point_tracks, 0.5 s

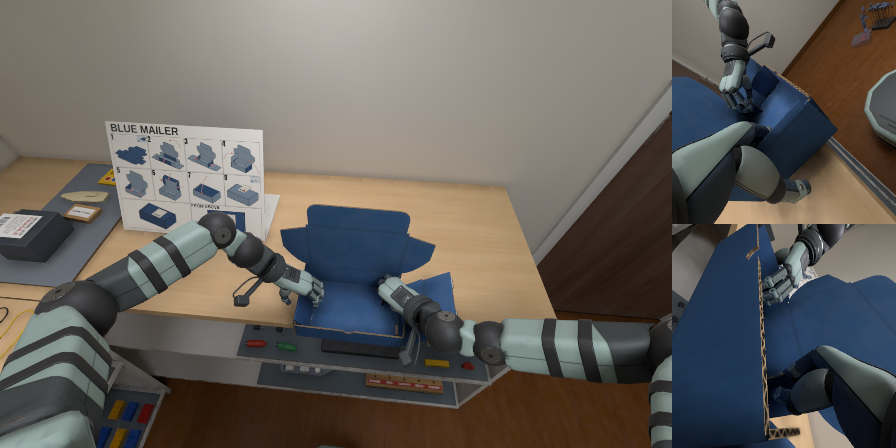R 120 168 725, 2 22 97, -69 -70 18, 0, tips 10 35 103, 17 43 106, 4 45 105, -10 48 103. L -84 183 727, -1 67 74, -100 -5 3, 51, tips 13 -11 105, 18 -74 105, 4 -75 106, -11 -80 102. Base. Head 6 49. Camera 1511, 0 -66 -75
0: (394.4, 294.8, 0.608)
1: (389.1, 297.8, 0.724)
2: (382.9, 291.5, 0.727)
3: (0.010, 0.035, 0.103)
4: (0.017, 0.043, 0.106)
5: (0.004, 0.045, 0.105)
6: (-0.010, 0.048, 0.103)
10: (294.8, 272.8, 0.637)
11: (284.3, 299.9, 0.728)
12: (314.4, 301.7, 0.725)
13: (0.013, -0.011, 0.105)
14: (0.018, -0.074, 0.105)
15: (0.004, -0.075, 0.106)
16: (-0.011, -0.080, 0.102)
base: (0.000, 0.000, 0.000)
head: (0.105, 0.847)

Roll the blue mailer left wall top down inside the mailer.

0: (393.9, 297.8, 0.617)
1: (388.8, 300.7, 0.732)
2: (382.7, 294.5, 0.735)
3: (0.017, 0.063, 0.087)
4: (0.015, 0.022, 0.095)
5: (0.004, 0.037, 0.101)
6: (-0.010, 0.043, 0.101)
10: (299.1, 270.8, 0.641)
11: (289.3, 298.1, 0.732)
12: (316.7, 299.8, 0.729)
13: (0.013, -0.017, 0.105)
14: (0.018, -0.072, 0.105)
